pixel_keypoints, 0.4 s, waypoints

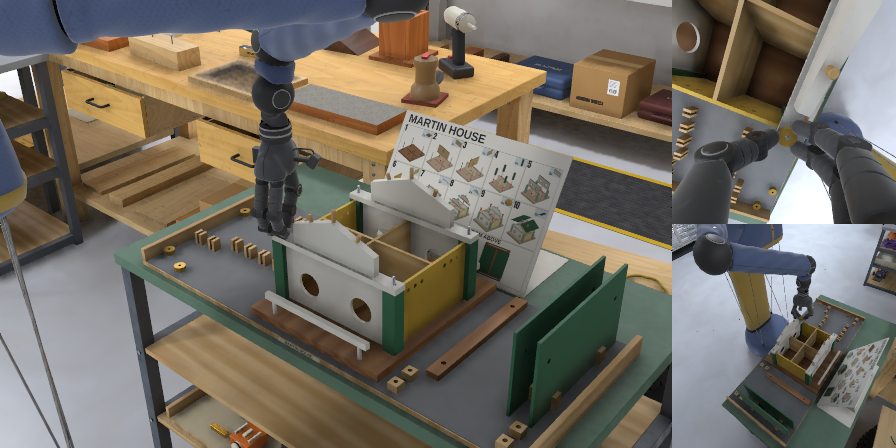R -105 -2 1603, 3 88 48, -40 45 -80, 14, tips 0 -17 175, 15 19 178, -15 19 178. Base. Camera 968, -3 -87 -49

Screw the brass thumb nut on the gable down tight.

R443413498451496492441499505t500510496i500490497m500490496 B500500500
